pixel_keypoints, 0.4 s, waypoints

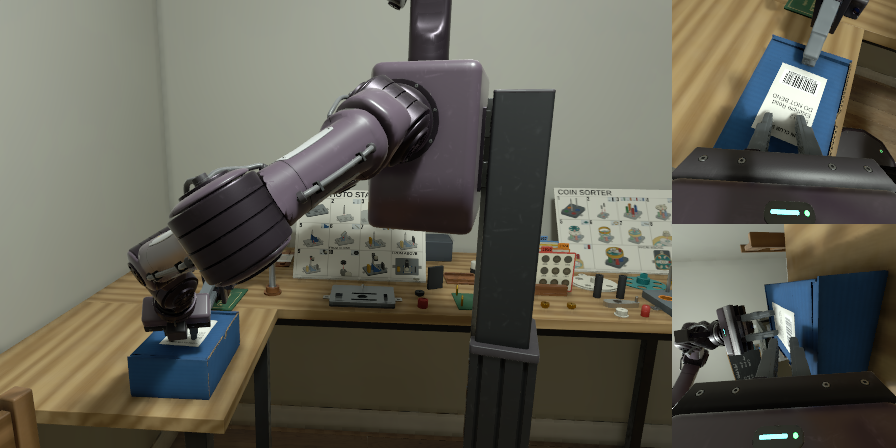R -286 178 1028, -8 54 -84, 2 84 54, 14. L -294 211 921, -16 58 80, 97 -3 22, 30. Base. Camera 1304, 1 -98 -22

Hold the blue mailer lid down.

R386551515368590517371609516 L340624501361663501331667500 B500500500
